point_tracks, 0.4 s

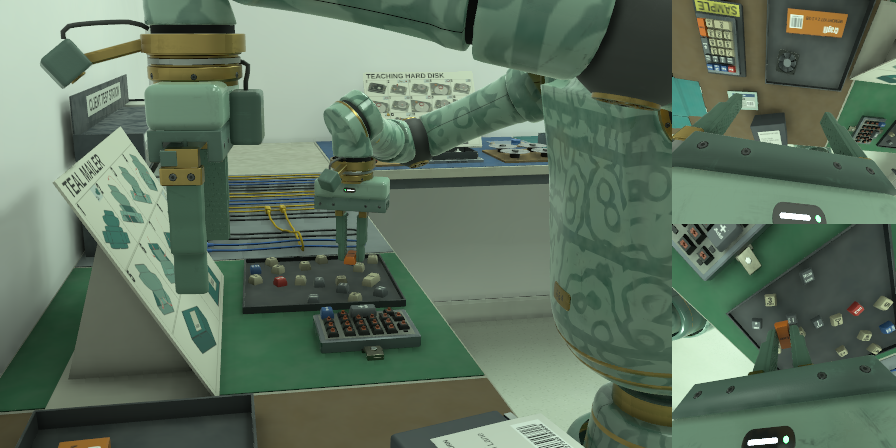R 25 45 1086, -1 96 26, -98 -6 20, 18. L -96 17 502, 0 96 27, -3 -27 96, 110. Base. Camera 408, 0 -96 -27
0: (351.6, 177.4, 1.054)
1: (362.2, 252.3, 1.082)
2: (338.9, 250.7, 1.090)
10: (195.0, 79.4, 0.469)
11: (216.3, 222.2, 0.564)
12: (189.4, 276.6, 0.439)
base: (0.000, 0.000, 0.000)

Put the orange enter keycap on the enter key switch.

0: (366.0, 180.3, 1.007)
1: (373.1, 256.0, 1.047)
2: (355.4, 259.6, 1.030)
10: (194.9, 79.4, 0.469)
11: (216.3, 222.2, 0.564)
12: (189.4, 276.6, 0.439)
